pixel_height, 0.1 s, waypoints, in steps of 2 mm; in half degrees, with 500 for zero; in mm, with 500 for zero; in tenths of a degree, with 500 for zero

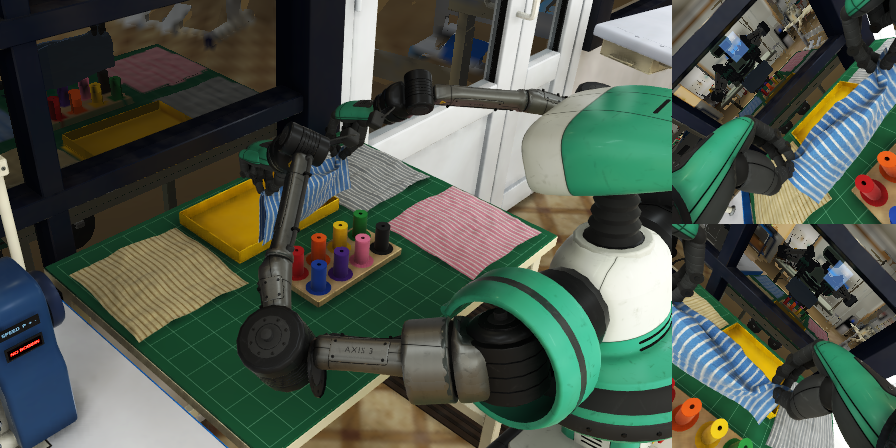R 39 736 1314, -18 97 14, -80 -23 55, 0, tips 16 42 123, 25 56 125, 7 57 125, -10 43 56, -22 42 51. L -95 737 1170, -15 97 18, 50 23 -84, 0, tips 17 -45 122, 24 -57 124, 5 -56 124, -10 -43 56, -22 -42 51. Base. Camera 1764, 2 57 82, 100 -4 0

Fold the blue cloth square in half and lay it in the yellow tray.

R342148514500500501500t500515493i497491496m499491496r500500500l500500500 L268185514501500501500t500488495i498508497m500506497r500500500l500500500 B500501500
